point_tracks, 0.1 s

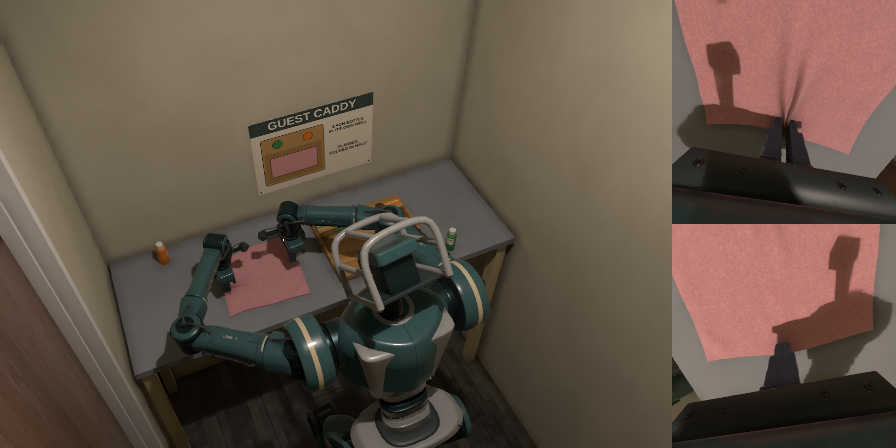R -140 110 1997, 1 67 74, -44 -67 60, 0. L -344 197 1954, 1 67 75, 43 67 -60, 7. Base. Camera 1589, -2 -67 -74
0: (289.1, 232.6, 1.908)
1: (292.6, 259.3, 1.991)
2: (290.2, 254.9, 2.003)
10: (219.8, 262.0, 1.864)
11: (226.9, 288.8, 1.945)
12: (224.1, 282.5, 1.962)
base: (0.000, 0.000, 0.000)

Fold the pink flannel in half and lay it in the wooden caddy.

0: (288.5, 232.8, 1.909)
1: (294.8, 264.0, 1.980)
2: (287.4, 250.9, 2.016)
10: (219.9, 262.9, 1.867)
11: (226.8, 289.5, 1.948)
12: (224.3, 284.0, 1.963)
